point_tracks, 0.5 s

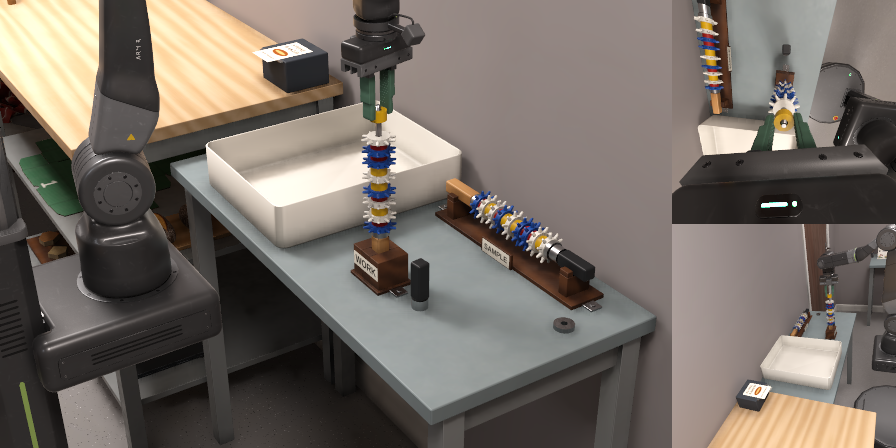R 66 -183 1687, 4 87 49, -74 35 -57, 27. Base. Camera 979, -4 -87 -49
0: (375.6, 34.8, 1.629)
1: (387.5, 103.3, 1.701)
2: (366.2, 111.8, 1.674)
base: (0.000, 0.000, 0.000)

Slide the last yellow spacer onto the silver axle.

0: (375.9, 51.4, 1.642)
1: (385.9, 119.4, 1.711)
2: (368.3, 126.6, 1.689)
